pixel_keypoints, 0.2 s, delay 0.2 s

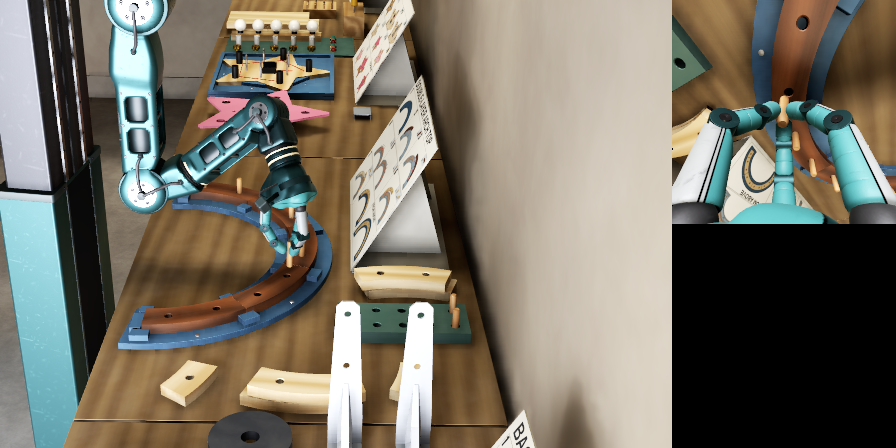R -85 39 1785, 0 89 45, -55 -38 75, 8, tips 0 -13 152, 10 6 152, -10 6 152. Base. Camera 1788, 2 -89 -45

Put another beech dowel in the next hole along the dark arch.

R450449504453541505447535502t500505497i493496497m506496497 B500500500
